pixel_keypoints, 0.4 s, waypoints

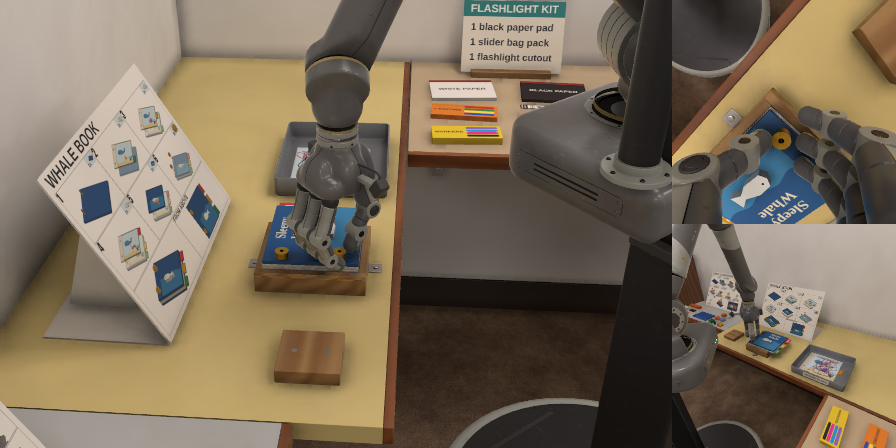R 3 32 1340, 1 85 52, -80 32 -51, 24, tips 0 -25 176, 30 22 178, 0 23 178, -30 22 178. Base. Camera 804, -1 -85 -52

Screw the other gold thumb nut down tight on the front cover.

R501426500501519504502540495t500501500i500500500m500500500r500499500 B500500500
